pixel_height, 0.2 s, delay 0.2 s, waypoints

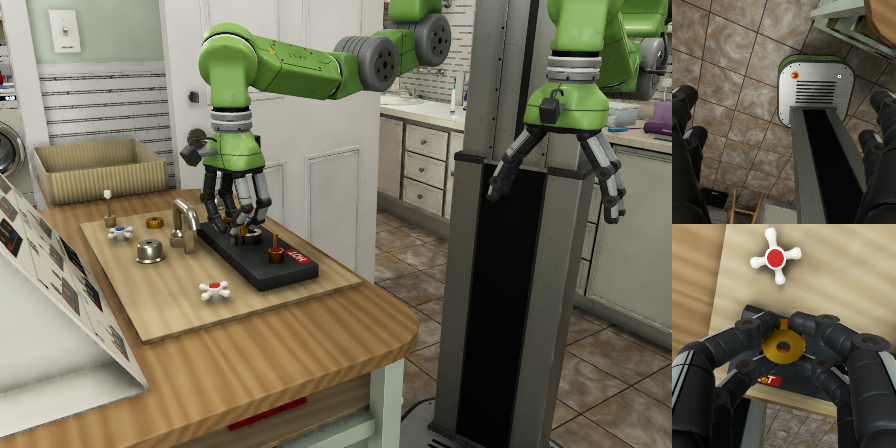R -154 292 808, -1 100 -1, -80 0 60, 7, tips 20 -11 145, 18 12 145, -18 12 145, -18 -12 145. L 286 207 683, 0 100 0, -79 0 61, 126, tips 18 74 147, 18 -74 147, -18 -74 147, -18 74 147. Base. Camera 406, 0 34 94, 100 -1 0

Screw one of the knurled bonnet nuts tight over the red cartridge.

R276205130501472499493t499513494i500481491m500480490r500520491 L552197199500500500500 B500500500
